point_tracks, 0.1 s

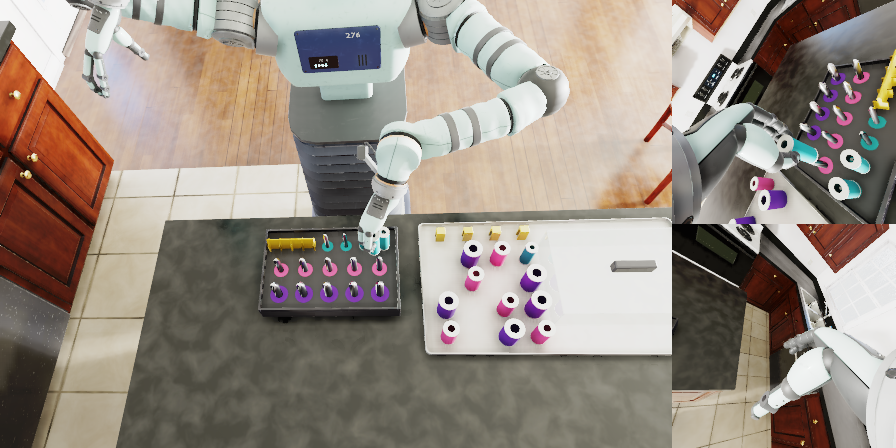R -371 -264 845, 10 47 88, -58 75 -34, 81, tips 13 -10 103, 18 89 104, 3 90 105. L 73 24 964, 10 48 87, 46 -80 38, 19, tips 12 -24 104, 18 -56 105, 3 -56 105. Base. Camera 1046, -10 -47 -88
0: (85.3, 14.0, 0.740)
1: (143.6, 54.3, 0.862)
2: (102.0, 91.2, 0.828)
3: (0.013, -0.010, 0.103)
4: (0.018, 0.089, 0.104)
5: (0.003, 0.090, 0.105)
10: (369.4, 204.3, 0.859)
11: (375.8, 227.0, 0.971)
12: (367.3, 242.8, 0.956)
13: (0.012, -0.024, 0.104)
14: (0.018, -0.056, 0.105)
15: (0.003, -0.056, 0.105)
base: (0.000, 0.000, 0.000)

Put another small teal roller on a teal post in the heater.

10: (347.1, 191.2, 0.877)
11: (354.6, 217.6, 0.987)
12: (348.5, 226.7, 0.978)
13: (0.013, -0.037, 0.100)
14: (0.017, -0.047, 0.102)
15: (0.003, -0.052, 0.104)
